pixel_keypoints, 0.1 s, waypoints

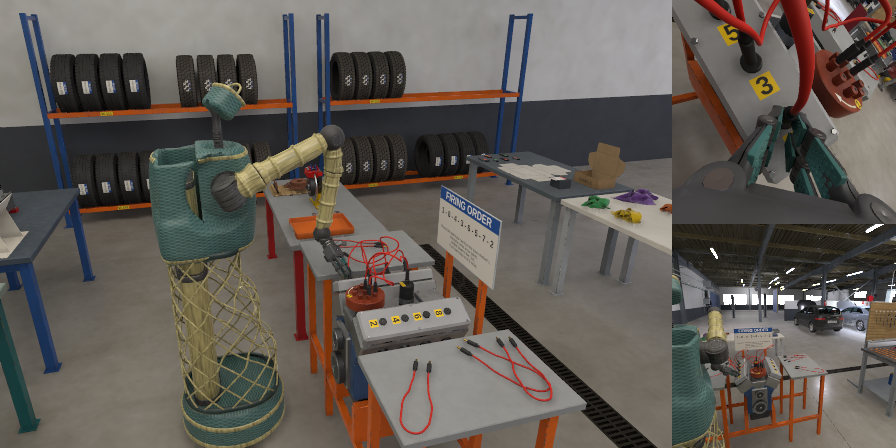R 45 232 2330, 49 79 -35, -54 -4 -84, 15. Base. Camera 1128, -1 -93 -37

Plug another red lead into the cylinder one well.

R497545502510575497508575503 B500500499
